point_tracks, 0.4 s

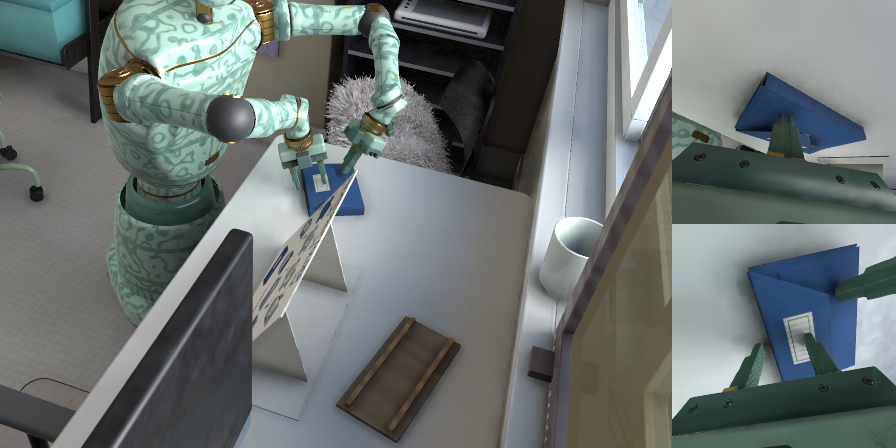R -63 -107 1695, 18 72 67, 97 -23 -2, 55. L 23 -143 1746, -52 78 34, 49 60 -64, 0. Base. Camera 1065, 9 -75 -65
0: (299.3, 142.4, 1.614)
1: (295.2, 184.0, 1.696)
2: (324.3, 176.9, 1.695)
10: (368.7, 129.1, 1.705)
11: (345.8, 169.8, 1.740)
12: (342.0, 165.5, 1.752)
base: (0.000, 0.000, 0.000)

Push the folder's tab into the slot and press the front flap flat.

0: (299.7, 142.6, 1.615)
1: (295.3, 184.1, 1.696)
2: (324.4, 177.2, 1.695)
10: (370.1, 128.6, 1.704)
11: (347.3, 169.3, 1.739)
12: (343.4, 165.1, 1.752)
